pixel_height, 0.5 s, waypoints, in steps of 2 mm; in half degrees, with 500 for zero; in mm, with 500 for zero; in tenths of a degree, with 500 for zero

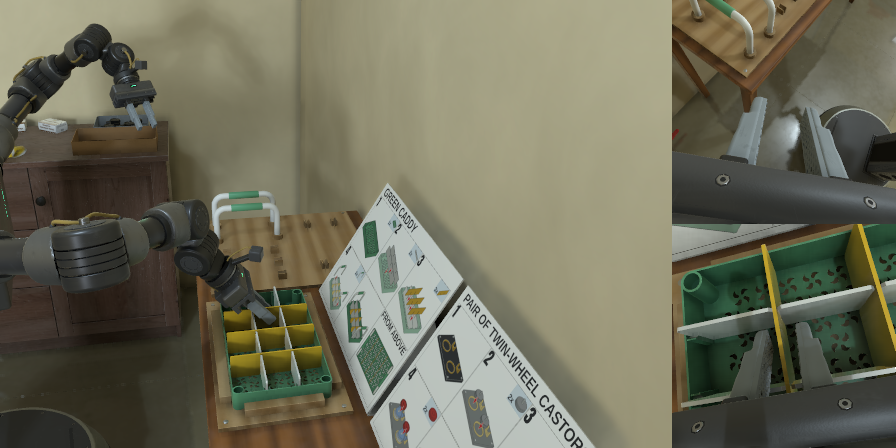R -119 760 1135, 62 77 15, 23 0 -97, 22. L -500 544 1715, 45 69 -56, -78 0 -63, 31. Base. Camera 1606, 1 44 90, 100 -3 0

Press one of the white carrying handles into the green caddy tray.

R267293446500500500522 L145123531 B500500500
